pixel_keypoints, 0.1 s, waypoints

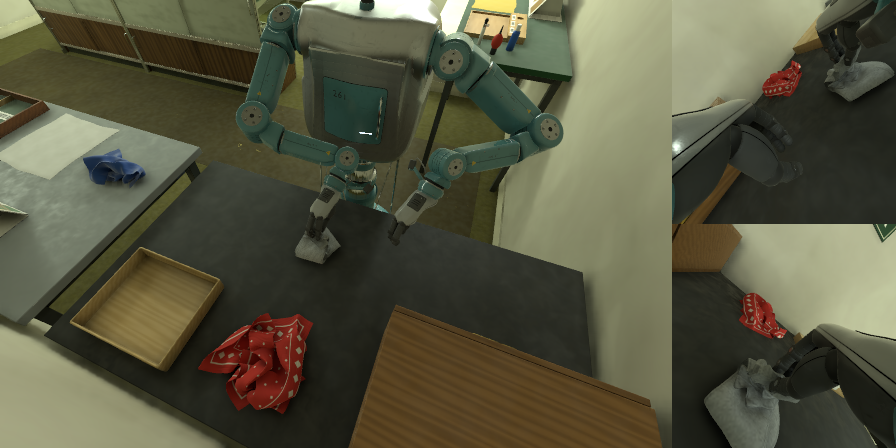R -51 29 862, -20 81 56, -52 39 -76, 4, tips 14 36 126, 22 54 126, 3 55 127. L 173 29 825, -9 67 73, 66 -51 55, 26, tips 15 -26 124, 21 -67 125, 4 -67 125. Base. Camera 781, 0 -60 -80

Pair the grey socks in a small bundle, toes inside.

R494458540486510525483513533t503520493i498490496m501492496 L573467501565509497558520503t500500500i500499500m500500500 B500500500
